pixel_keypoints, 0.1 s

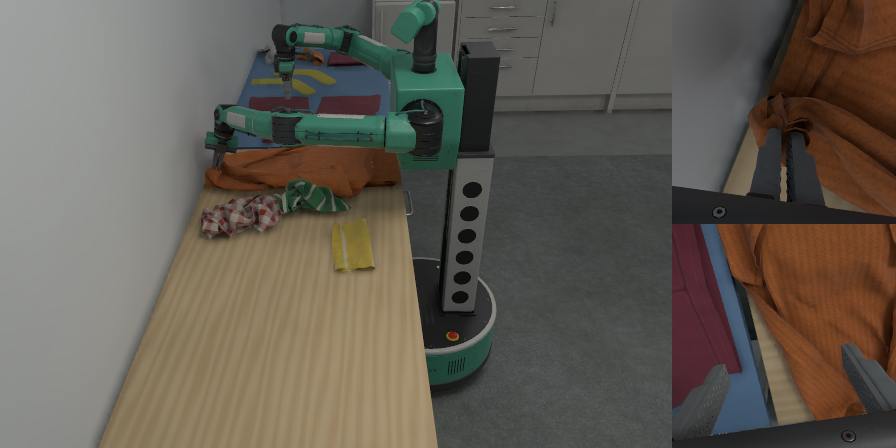R -178 -500 2225, 3 83 56, -2 56 -83, 91. L -436 -216 2159, -29 78 56, 94 12 33, 6. Base. Camera 1896, -3 -82 -57

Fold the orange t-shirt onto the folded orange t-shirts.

R450254500 L389374511387416512377414509 B500500500
